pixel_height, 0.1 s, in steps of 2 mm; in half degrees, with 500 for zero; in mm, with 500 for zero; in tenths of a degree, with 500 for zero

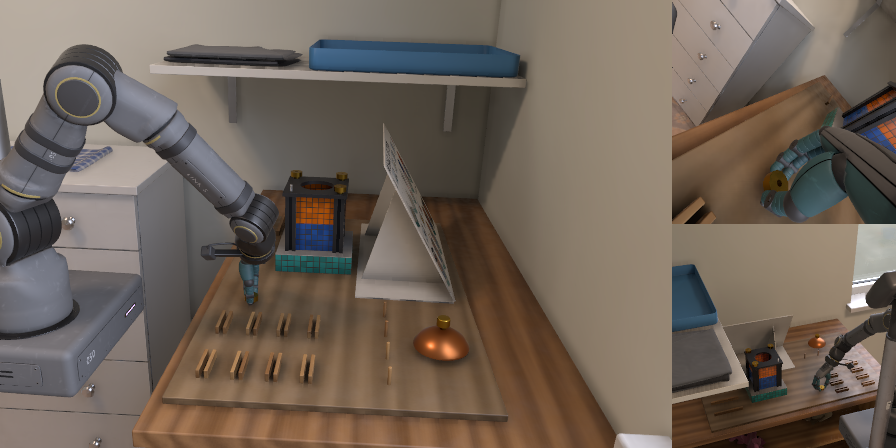R -142 513 1019, -1 100 0, -8 0 100, 18, tips 13 23 104, 20 53 106, 6 55 105. Base. Camera 1344, 1 34 94, 100 -3 0

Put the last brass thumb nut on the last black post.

R250274435500499500485t501509498i499494499m500494498 B500500500
